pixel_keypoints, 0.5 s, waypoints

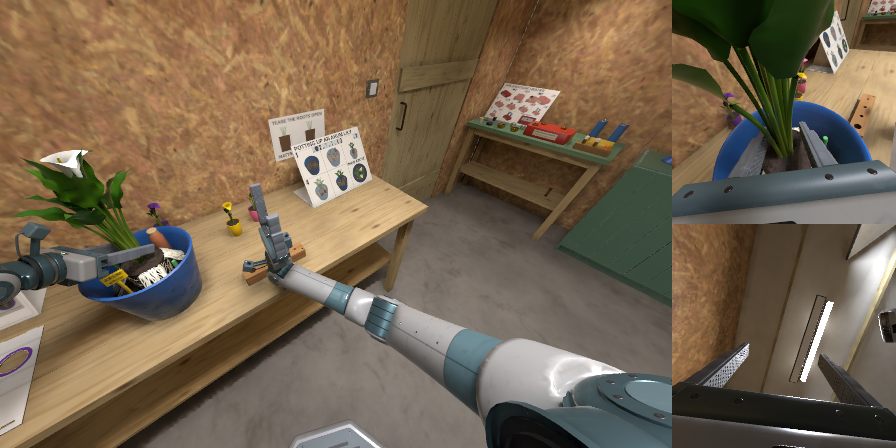R -167 -48 517, 0 -75 -66, 49 58 -65, 128. L -545 64 618, 17 -14 98, 98 14 -15, 56. Base. Camera 676, 0 -75 -67

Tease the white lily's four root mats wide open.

R437522499419445500437494499 L188554298279535339252528341 B500500500
